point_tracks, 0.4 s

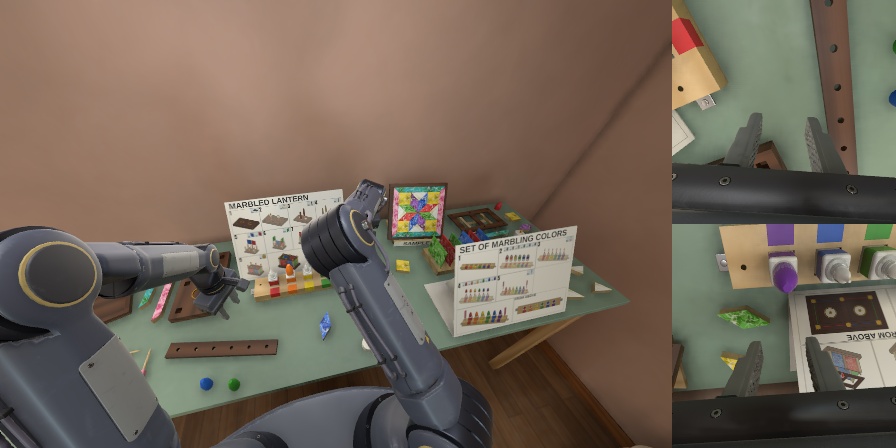R 72 47 805, -11 59 80, -97 13 -22, 40. L -310 245 656, 1 74 67, -27 65 -71, 40. Base. Camera 735, 0 -74 -67
0: (361.8, 215.5, 0.708)
1: (362.9, 234.8, 0.811)
2: (347.1, 237.2, 0.798)
10: (213.9, 284.0, 0.575)
11: (222.8, 316.5, 0.635)
12: (235.3, 297.6, 0.678)
base: (0.000, 0.000, 0.000)

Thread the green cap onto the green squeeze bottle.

0: (362.4, 215.4, 0.709)
1: (363.3, 234.8, 0.812)
2: (347.5, 237.1, 0.798)
10: (214.6, 284.0, 0.576)
11: (223.4, 316.5, 0.635)
12: (235.8, 297.6, 0.678)
base: (0.001, -0.072, 0.000)
